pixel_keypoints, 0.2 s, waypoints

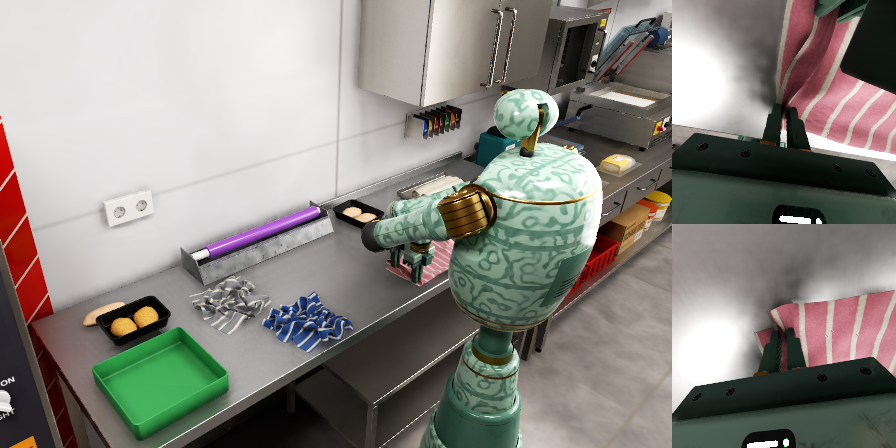R 215 141 2022, -3 88 48, 74 -30 60, 9. L 279 189 1937, -2 87 49, 74 -31 59, 9. Base. Camera 1105, 3 -88 -48

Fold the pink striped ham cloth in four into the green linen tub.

R561514501556558503560556500 L582538501581579499577583502 B500500500
